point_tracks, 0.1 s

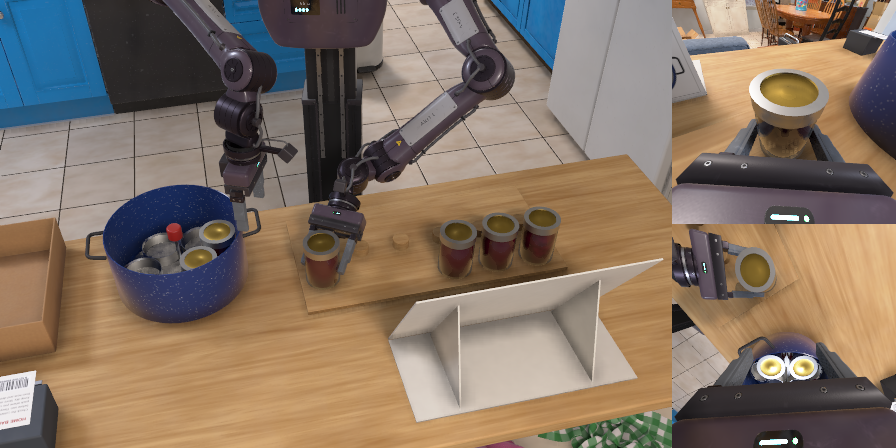R -162 -31 1402, 3 76 65, -22 64 -73, 90. L -26 82 1531, -30 90 -32, -94 -21 28, 71. Base. Camera 1115, -3 -75 -66
0: (243.2, 155.3, 1.324)
1: (258.5, 189.1, 1.443)
2: (241.0, 225.6, 1.362)
10: (340.0, 211.0, 1.569)
11: (302.3, 257.7, 1.544)
12: (343.3, 267.8, 1.518)
base: (0.000, 0.000, 0.000)

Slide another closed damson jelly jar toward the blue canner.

0: (274.7, 152.9, 1.331)
1: (275.7, 186.8, 1.451)
2: (283.8, 222.6, 1.369)
10: (337.1, 211.6, 1.571)
11: (302.1, 258.3, 1.543)
12: (335.3, 267.1, 1.521)
